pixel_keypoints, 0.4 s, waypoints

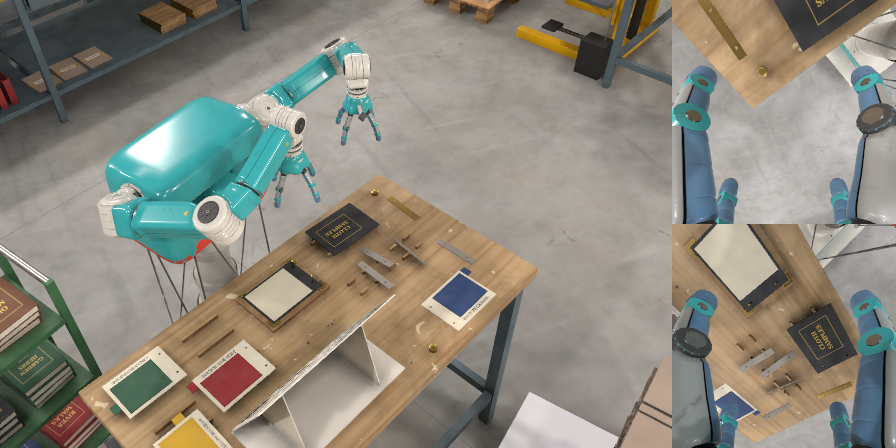R -107 -95 1782, 4 71 71, 60 -58 55, 126, tips 0 -73 123, 72 0 123, 0 72 123, -72 0 123. L 66 -282 2021, 4 71 71, -60 58 -55, 126, tips 0 73 123, 73 0 123, 0 -73 123, -73 0 123. Base. Camera 1494, -4 -71 -71

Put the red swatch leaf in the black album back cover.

R455393499441469499476422499 L520307499507376499535339499 B532504450
